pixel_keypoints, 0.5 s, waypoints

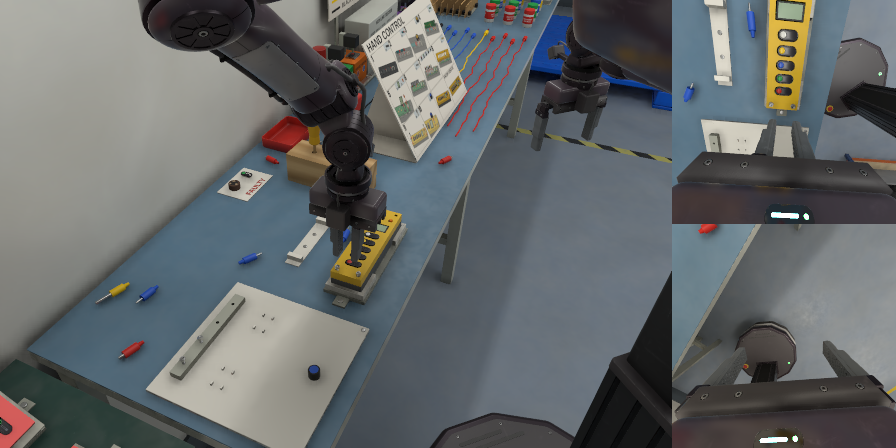R 451 -171 1092, 1 78 63, 94 -21 25, 110. L 18 43 900, 0 78 63, 90 27 -33, 22. Base. Camera 1493, -1 -78 -63

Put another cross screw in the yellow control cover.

R740287500 L388488410409587417386575418
